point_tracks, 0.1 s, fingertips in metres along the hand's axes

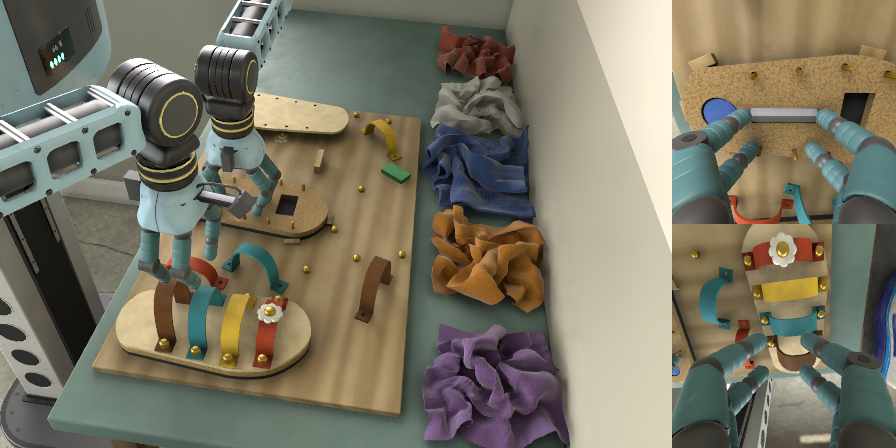R -178 45 706, -3 72 69, -25 66 -71, 30, tips 19 -23 131, 19 23 131, -19 24 131, -19 -24 131. L -151 -40 934, -3 73 69, 99 12 -8, 60, tips 19 38 131, 19 -38 131, -19 -33 131, -19 30 131. Base. Camera 663, 4 -72 -69
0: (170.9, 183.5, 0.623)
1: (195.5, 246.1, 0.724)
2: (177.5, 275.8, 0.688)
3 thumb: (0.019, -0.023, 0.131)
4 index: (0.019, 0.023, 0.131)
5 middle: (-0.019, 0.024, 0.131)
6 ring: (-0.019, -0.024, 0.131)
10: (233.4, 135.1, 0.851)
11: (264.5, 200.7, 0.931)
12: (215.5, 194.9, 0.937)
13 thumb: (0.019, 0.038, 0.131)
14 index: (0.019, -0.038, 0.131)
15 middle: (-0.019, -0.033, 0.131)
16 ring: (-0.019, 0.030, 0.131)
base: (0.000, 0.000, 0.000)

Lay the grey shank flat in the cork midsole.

0: (170.9, 183.6, 0.623)
1: (195.4, 246.2, 0.724)
2: (177.5, 275.8, 0.688)
6 ring: (-0.019, -0.023, 0.131)
10: (233.2, 134.7, 0.851)
11: (259.7, 199.8, 0.931)
12: (220.0, 195.1, 0.936)
13 thumb: (0.019, 0.031, 0.131)
14 index: (0.019, -0.029, 0.130)
15 middle: (-0.019, -0.032, 0.131)
16 ring: (-0.019, 0.029, 0.131)
